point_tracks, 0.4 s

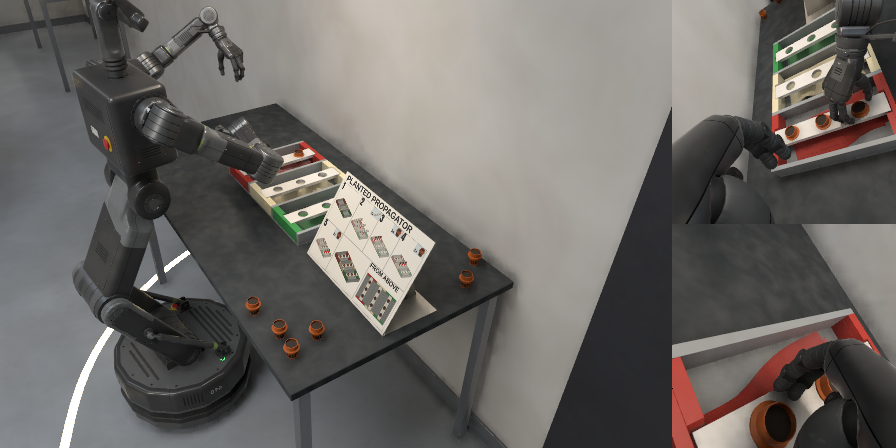R -308 -231 2173, 0 81 58, 38 -54 75, 52, tips 15 13 124, 24 80 126, 7 81 125, -10 41 64, -22 40 57. L -410 -579 2199, -1 81 58, -79 -36 49, 72, tips 15 -3 124, 24 -90 126, 6 -90 125, -10 -40 66, -21 -39 60. Base. Camera 1157, 1 -81 -59
0: (252.2, 134.7, 2.103)
1: (250.2, 167.3, 2.146)
2: (259.3, 158.6, 2.201)
3: (0.015, 0.013, 0.124)
4: (0.024, 0.080, 0.126)
5: (0.007, 0.081, 0.125)
6: (-0.010, 0.041, 0.064)
7: (-0.022, 0.040, 0.057)
10: (226.4, 43.2, 2.129)
11: (221.4, 71.3, 2.222)
12: (237.9, 76.8, 2.176)
13: (0.015, -0.003, 0.124)
14: (0.024, -0.090, 0.126)
15: (0.006, -0.090, 0.125)
16: (-0.010, -0.040, 0.066)
17: (-0.021, -0.039, 0.060)
base: (0.000, 0.000, 0.000)

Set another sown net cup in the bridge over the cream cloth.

0: (252.1, 133.7, 2.100)
1: (250.1, 166.4, 2.143)
2: (259.3, 157.6, 2.198)
6: (-0.010, 0.041, 0.065)
7: (-0.021, 0.039, 0.059)
14: (0.024, -0.091, 0.126)
